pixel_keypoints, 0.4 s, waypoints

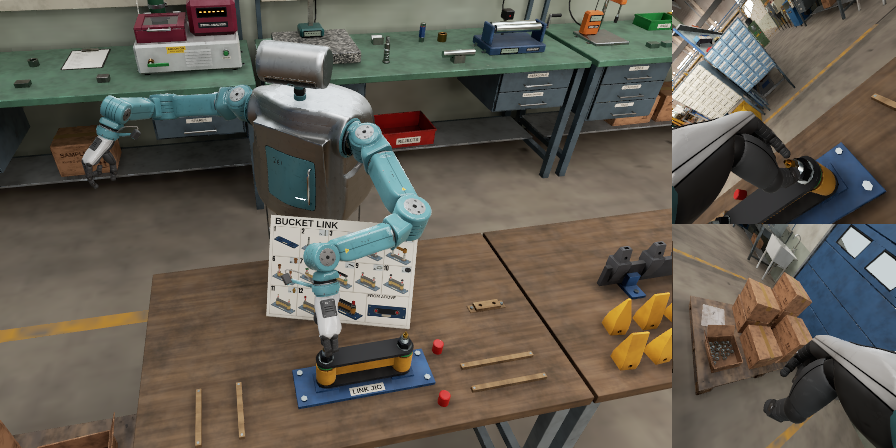R -716 -133 1516, -2 78 62, -66 45 -59, 26, tips 15 19 124, 15 75 125, 6 44 74. L -24 294 1174, -2 79 62, -27 -60 75, 9, tips 15 -30 124, 15 -64 125, 6 -43 74. Base. Camera 1118, 2 -79 -62

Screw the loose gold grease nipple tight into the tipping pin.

R258383500277429502261440498t500500500i500500500m500500500 L490631501486679494493684506t500497500i500504500m500500500 B500500500
